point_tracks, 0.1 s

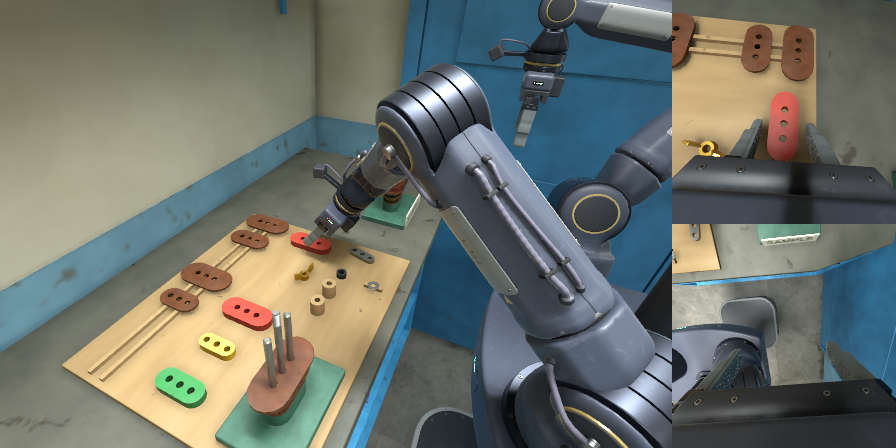R 389 -195 742, -2 83 56, 42 -50 76, 110. L -46 21 824, -55 52 66, 43 -50 75, 57. Base. Camera 534, 2 -83 -56
0: (539.4, 69.2, 0.675)
1: (518.9, 140.3, 0.693)
2: (520.7, 121.6, 0.791)
10: (344.0, 203.7, 0.745)
11: (322.7, 223.8, 0.853)
12: (307.0, 240.8, 0.795)
base: (0.000, 0.000, 0.000)

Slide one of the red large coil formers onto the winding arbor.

0: (539.5, 69.2, 0.675)
1: (518.9, 140.3, 0.693)
2: (520.7, 121.6, 0.791)
10: (343.6, 209.6, 0.753)
11: (322.5, 228.8, 0.861)
12: (307.1, 246.1, 0.804)
